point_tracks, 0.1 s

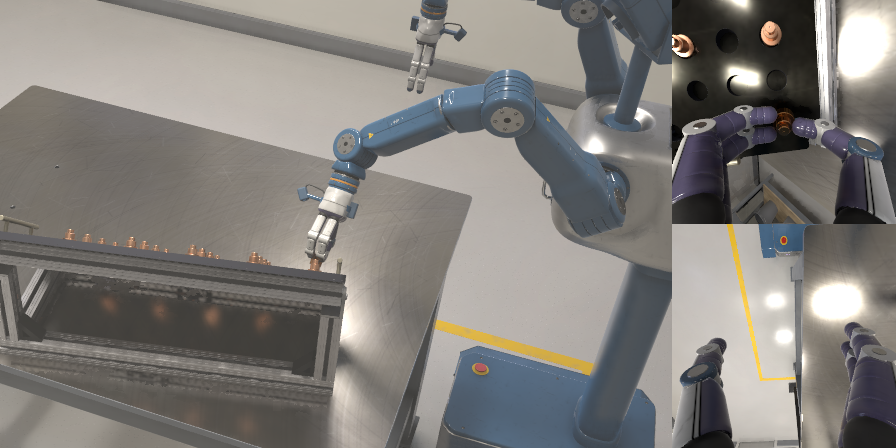R 206 -357 2127, -9 80 59, -31 54 -78, 126, tips 0 -75 146, 12 74 147, -12 74 147. L -37 73 1779, -33 94 -3, 18 10 98, 15, tips 0 17 130, 12 -15 131, -12 -15 131. Camera 1220, 10 -80 -59
0: (430.0, 24.8, 2.056)
1: (429.1, 59.6, 2.184)
2: (414.7, 85.0, 2.070)
3: (0.000, -0.075, 0.146)
4: (0.012, 0.074, 0.147)
5: (-0.012, 0.074, 0.147)
10: (336.2, 202.9, 1.783)
11: (317.8, 260.5, 1.796)
12: (314.4, 259.5, 1.762)
13: (0.000, 0.017, 0.130)
14: (0.012, -0.015, 0.131)
15: (-0.012, -0.015, 0.131)

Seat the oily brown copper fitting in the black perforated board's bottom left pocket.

0: (430.1, 24.8, 2.056)
1: (429.0, 59.5, 2.185)
2: (414.7, 85.0, 2.071)
10: (336.9, 204.7, 1.782)
11: (317.8, 262.1, 1.788)
12: (315.8, 261.6, 1.768)
13: (0.000, 0.005, 0.122)
14: (0.012, -0.005, 0.126)
15: (-0.012, -0.005, 0.125)
